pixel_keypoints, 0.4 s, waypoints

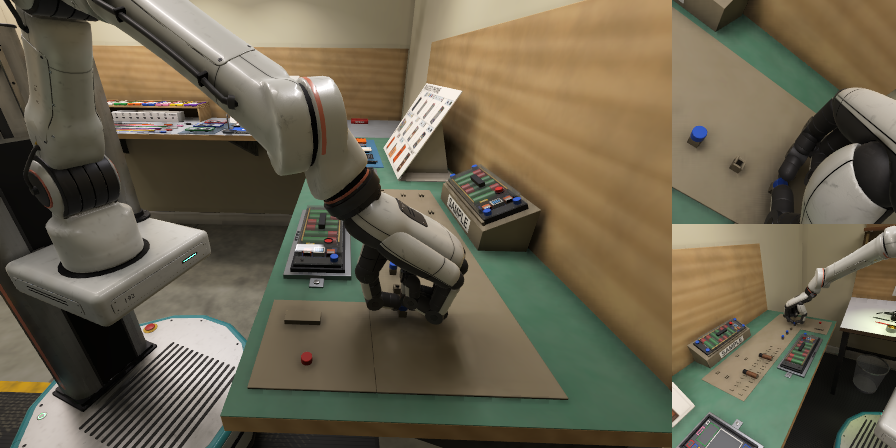R 98 124 434, -1 88 47, 100 2 -2, 0, tips 24 51 154, 26 79 156, 9 62 96, -14 58 86, -30 57 77. Base. Camera 1143, 1 -89 -46

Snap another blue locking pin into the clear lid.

R578515496t502510495i502490494m500501495r499501495l500501496 B500500500
